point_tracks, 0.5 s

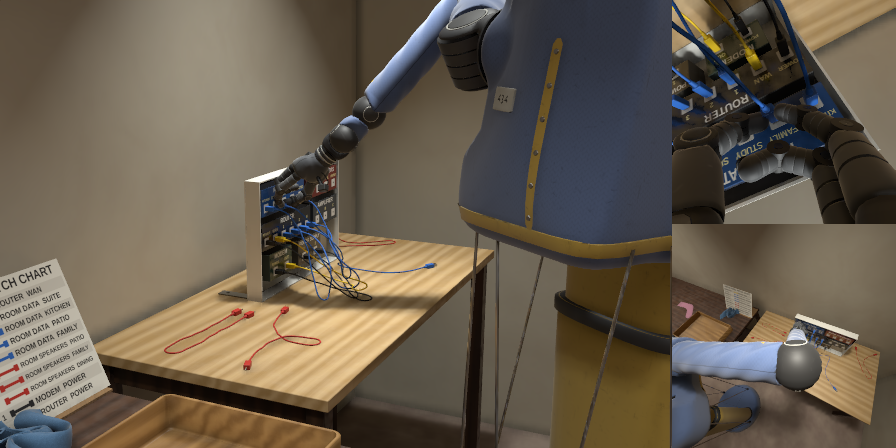R -158 -67 2313, -68 60 41, -65 -24 -73, 0, tips 0 -29 172, 15 -2 169, -15 -25 119. Base. Camera 1573, 0 -97 -23
0: (307.0, 171.5, 2.263)
1: (280.6, 199.6, 2.320)
2: (275.6, 197.8, 2.306)
3: (0.000, -0.029, 0.172)
4: (0.015, -0.002, 0.169)
5: (-0.015, -0.025, 0.119)
base: (0.000, 0.000, 0.000)

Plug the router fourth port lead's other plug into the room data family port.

0: (302.0, 171.6, 2.269)
1: (275.5, 199.6, 2.325)
2: (270.4, 197.7, 2.310)
3: (0.000, -0.013, 0.168)
4: (0.015, -0.025, 0.152)
